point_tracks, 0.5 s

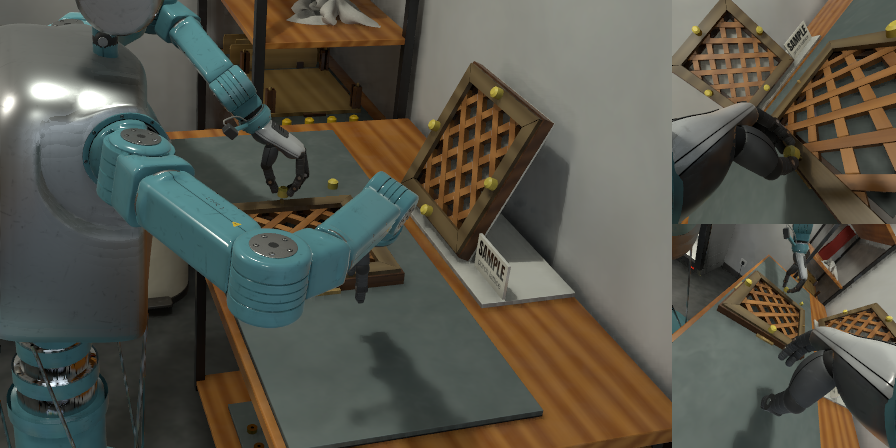R 35 89 1569, -8 87 48, -5 -49 87, 60, tips 15 9 124, 24 84 125, 6 84 125. L -103 -72 1963, -8 87 48, -100 -4 -8, 14, tips 15 -32 124, 24 -61 125, 6 -60 125. Base. Camera 965, 8 -87 -48
0: (364.4, 212.7, 1.511)
1: (359.3, 293.8, 1.534)
2: (355.8, 266.6, 1.604)
3: (0.015, 0.009, 0.124)
4: (0.024, 0.084, 0.125)
5: (0.006, 0.084, 0.125)
10: (285.5, 130.3, 1.905)
11: (273.6, 186.1, 1.961)
12: (290.9, 186.9, 1.964)
13: (0.015, -0.032, 0.124)
14: (0.024, -0.061, 0.125)
15: (0.006, -0.060, 0.125)
base: (0.000, 0.000, 0.000)

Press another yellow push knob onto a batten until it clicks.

0: (364.4, 212.8, 1.511)
1: (359.3, 294.0, 1.534)
2: (355.8, 266.6, 1.604)
10: (285.5, 132.2, 1.907)
11: (277.1, 188.0, 1.964)
12: (287.5, 188.5, 1.965)
13: (0.016, -0.043, 0.121)
14: (0.023, -0.054, 0.123)
15: (0.006, -0.056, 0.123)
